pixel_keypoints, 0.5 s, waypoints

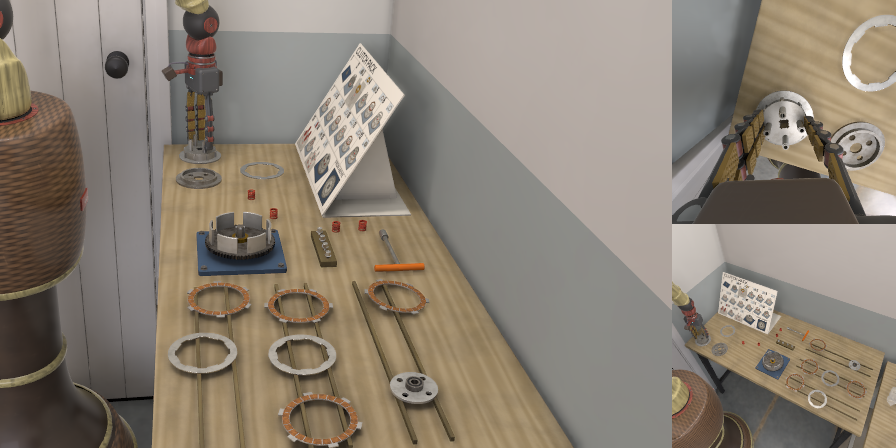R -323 -209 1924, -6 90 44, 54 40 -74, 59. Base. Camera 1544, 6 -90 -44

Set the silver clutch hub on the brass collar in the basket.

R366298500361363498372376501
